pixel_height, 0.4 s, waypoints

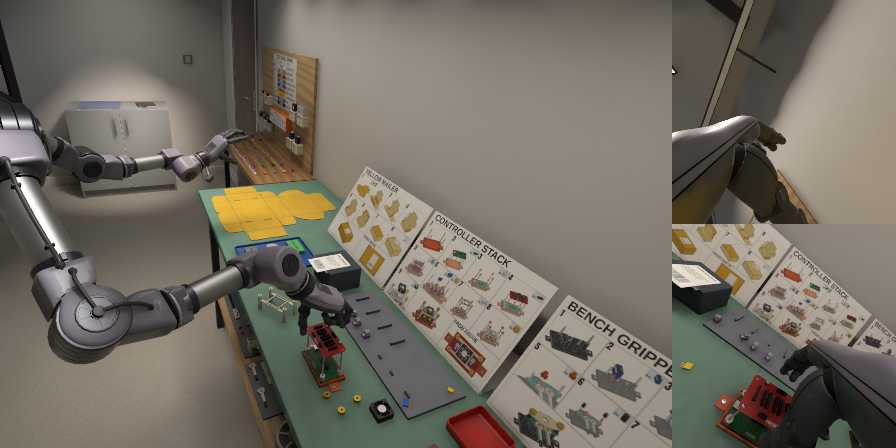R 14 608 706, 3 100 0, 91 -3 41, 77, tips 15 1 124, 25 93 126, 5 92 125, -11 40 66, -27 37 59. L -342 439 1494, 62 23 75, -35 94 0, 96, tips 15 12 123, 26 -105 124, 5 -106 125, -16 -106 122, -40 -102 103. Base. Camera 727, 3 44 90, 100 -7 0

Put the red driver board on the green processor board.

R322326112499493501487t500508500i500495500m500496500r500500500l500500500 L239148289499500501500t500500500i500500500m500500500 B500500500
